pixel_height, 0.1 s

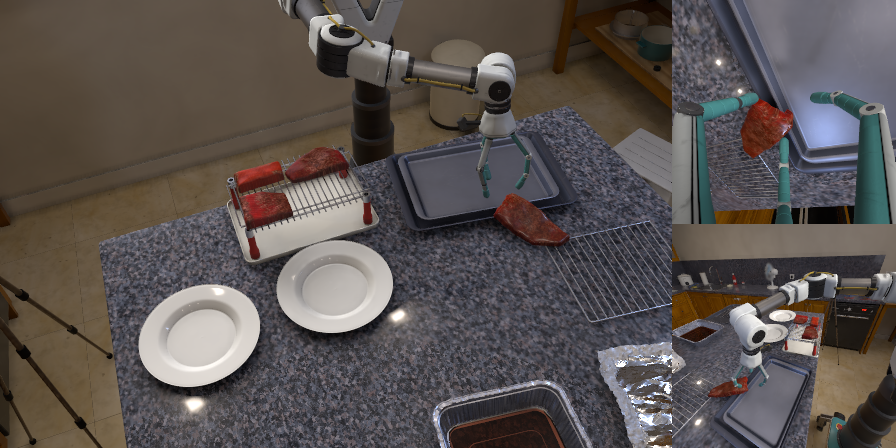R 317 1184 1218, 6 97 -23, 68 13 73, 84, tips 0 -48 199, 42 25 200, -41 24 199. Base. Camera 1258, -5 73 68, 100 7 0

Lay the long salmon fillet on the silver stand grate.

R504200071501493502501t500500500i500500499m500500500 B500500500
